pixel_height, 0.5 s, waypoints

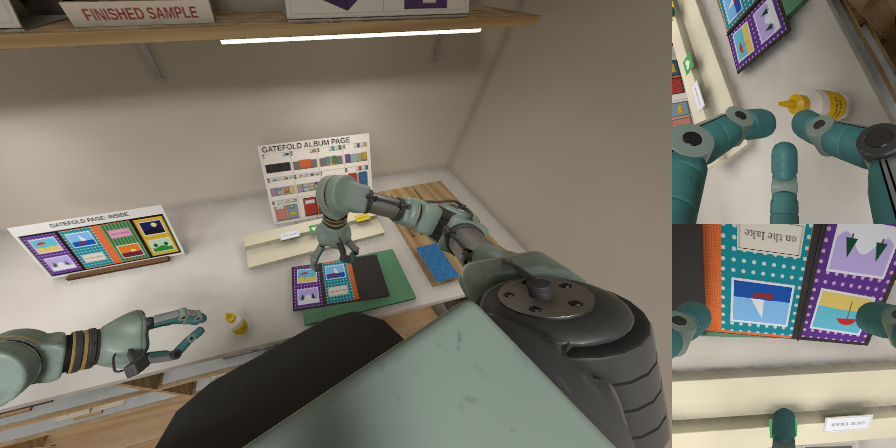R -15 558 365, -8 100 -1, -97 -8 21, 100, tips 0 -58 146, 50 29 147, -50 29 146. L -301 508 155, 60 67 44, 24 37 -90, 14, tips 0 15 147, 13 -7 147, -14 -7 147. Base. Head -29 49. Camera 685, 0 75 66, 100 0 0

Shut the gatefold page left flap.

R306272109516563453501t500501500i500500500m500500500 L195323178500500500500i500500500m500501500 B500500500
